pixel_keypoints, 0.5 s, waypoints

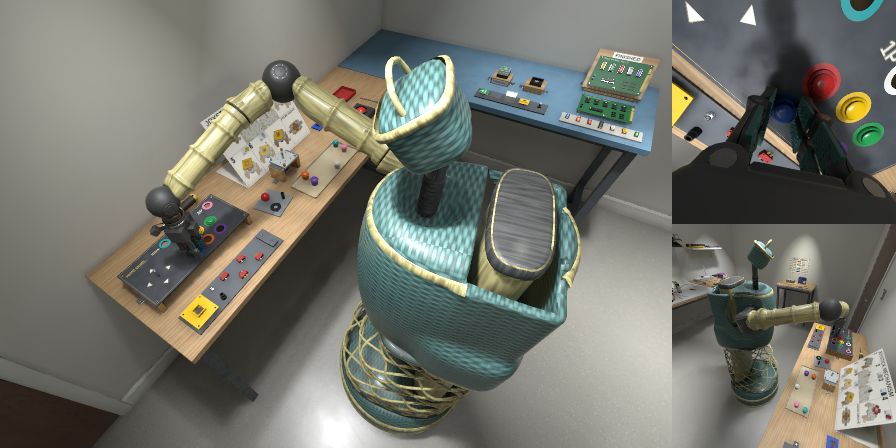R -464 82 1117, 5 61 79, 4 -79 61, 30. Base. Camera 980, -5 -61 -79

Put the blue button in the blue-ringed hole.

R344503503357548500363525505 B500500500
